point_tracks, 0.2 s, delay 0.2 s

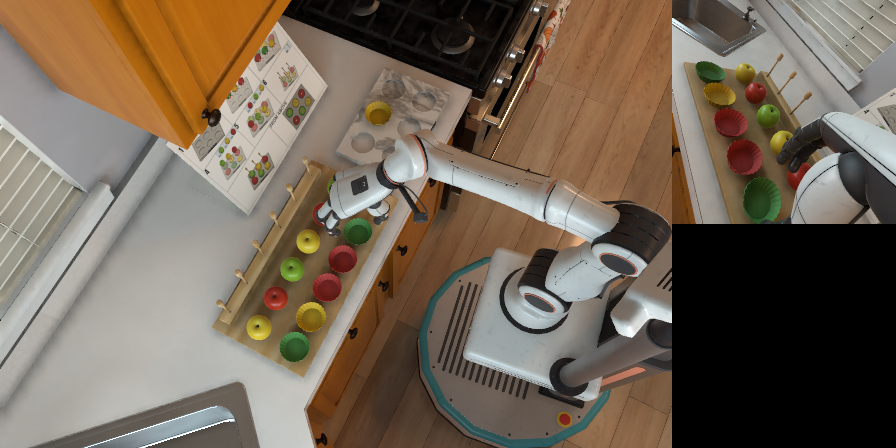R 48 -3 1466, 6 36 93, -99 17 0, 78, tips 22 16 177, 34 116 178, 9 116 178, -14 57 94, -30 55 84. Base. Camera 1460, -8 -35 -93
0: (354.1, 201.6, 1.354)
1: (376.4, 218.1, 1.466)
2: (334.8, 225.2, 1.465)
3: (0.022, 0.016, 0.177)
4: (0.034, 0.116, 0.178)
5: (0.009, 0.116, 0.178)
6: (-0.014, 0.057, 0.094)
7: (-0.030, 0.055, 0.084)
base: (0.000, 0.000, 0.000)

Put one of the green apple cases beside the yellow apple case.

0: (355.1, 206.9, 1.383)
1: (376.9, 222.6, 1.495)
2: (336.0, 229.6, 1.494)
3: (0.021, 0.016, 0.177)
7: (-0.030, 0.056, 0.083)
